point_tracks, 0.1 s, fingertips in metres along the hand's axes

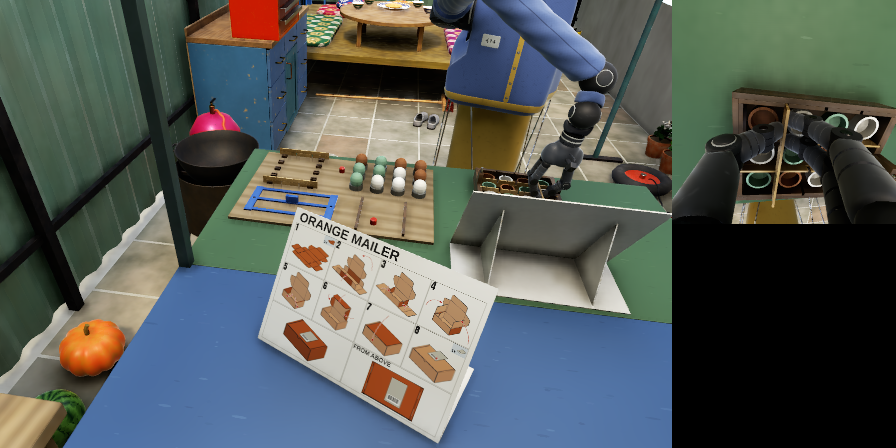R 631 -96 1398, -15 75 64, -98 -20 1, 0, tips 0 -11 176, 15 11 177, -15 9 177. Base. Camera 1604, 3 -81 -59
0: (559.0, 158.5, 1.321)
1: (544.1, 192.3, 1.397)
2: (537.7, 191.0, 1.398)
3 thumb: (0.000, -0.011, 0.176)
4 index: (0.015, 0.011, 0.177)
5 middle: (-0.015, 0.009, 0.177)
base: (0.000, 0.000, 0.000)

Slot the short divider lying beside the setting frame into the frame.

0: (558.2, 159.2, 1.322)
1: (543.4, 192.9, 1.399)
2: (537.0, 191.5, 1.399)
3 thumb: (0.000, 0.008, 0.167)
4 index: (0.015, -0.003, 0.171)
5 middle: (-0.015, -0.003, 0.171)
